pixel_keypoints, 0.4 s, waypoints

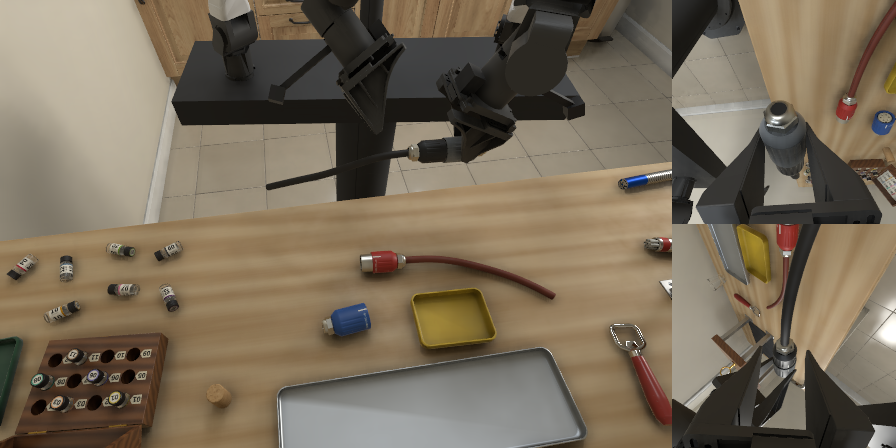R 58 -151 570, 62 75 21, 0 -27 96, 42. L 205 -121 587, -44 52 73, 8 83 -55, 39. Camera 1344, -1 -58 -82

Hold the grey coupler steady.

R504284518559373515551374514 L684290500627398502617365492
